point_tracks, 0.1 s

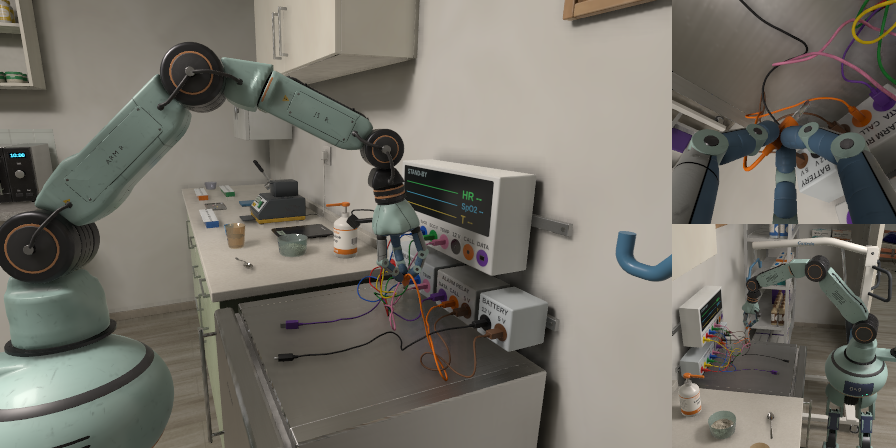R 137 97 843, 21 95 23, 82 -30 49, 5, tips 0 -14 146, 5 3 143, -10 8 145. Base. Camera 483, 0 -97 -24
0: (392.7, 214.4, 0.816)
1: (398.7, 273.8, 0.837)
2: (408.1, 269.3, 0.849)
3: (0.000, -0.014, 0.146)
4: (0.005, 0.003, 0.143)
5: (-0.010, 0.008, 0.145)
base: (0.000, 0.000, 0.000)

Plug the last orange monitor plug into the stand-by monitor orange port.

0: (391.0, 209.9, 0.815)
1: (403.3, 266.4, 0.845)
2: (411.9, 262.5, 0.850)
3: (0.000, -0.006, 0.142)
4: (0.003, 0.000, 0.141)
5: (-0.003, -0.001, 0.140)
